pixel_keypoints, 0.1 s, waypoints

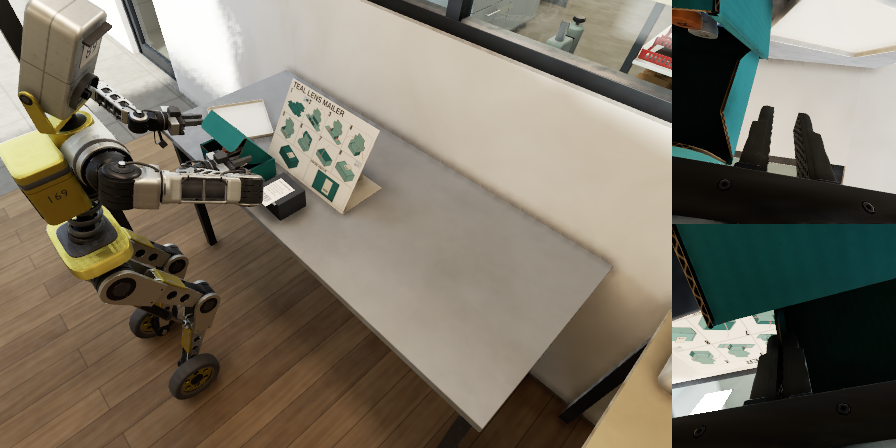R -297 -221 1397, 78 -36 52, -62 -61 49, 2. L -490 -377 1503, 78 -19 60, -54 -70 48, 20. Base. Camera 1791, 0 -67 -74

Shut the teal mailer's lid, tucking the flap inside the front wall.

R378415500412402502410399499 L333336502365333502368344503 B500500500
